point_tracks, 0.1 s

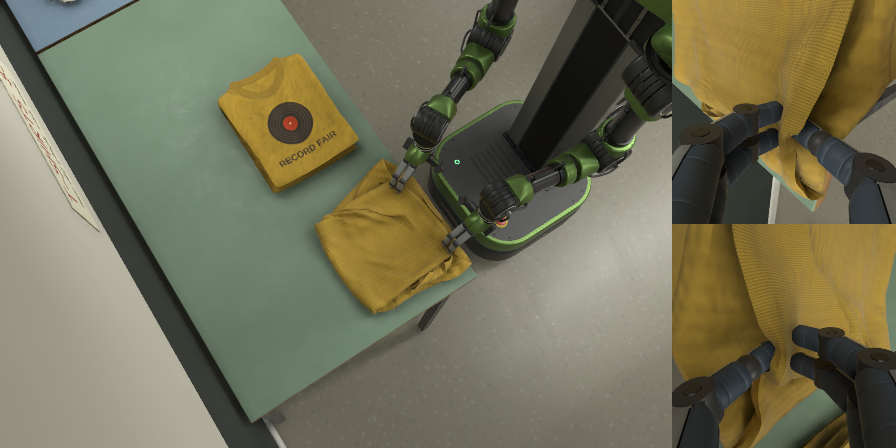R 172 -107 1996, -43 74 52, -45 32 -83, 7, tips 0 -12 146, 12 14 146, -12 11 147. L 308 58 1944, -58 58 57, 59 -17 79, 5, tips 0 13 146, 12 -9 147, -12 -9 148. Base. Camera 2715, -1 -29 -96
0: (419.1, 149.6, 1.934)
1: (399.6, 182.8, 2.007)
2: (395.8, 185.6, 1.985)
3: (0.000, -0.012, 0.146)
4: (0.012, 0.014, 0.146)
5: (-0.012, 0.011, 0.147)
10: (481.2, 218.1, 1.876)
11: (452.1, 243.6, 1.954)
12: (447.8, 245.4, 1.934)
13: (0.000, 0.013, 0.146)
14: (0.012, -0.009, 0.147)
15: (-0.012, -0.009, 0.148)
base: (0.000, 0.000, 0.000)

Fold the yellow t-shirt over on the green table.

0: (419.1, 149.6, 1.934)
1: (399.1, 183.2, 2.004)
2: (396.3, 185.2, 1.988)
3: (0.000, -0.006, 0.146)
4: (0.012, 0.009, 0.146)
5: (-0.012, 0.005, 0.147)
10: (481.2, 218.1, 1.876)
11: (451.8, 243.8, 1.952)
12: (448.2, 245.2, 1.936)
13: (0.000, 0.010, 0.145)
14: (0.012, -0.001, 0.146)
15: (-0.012, -0.001, 0.147)
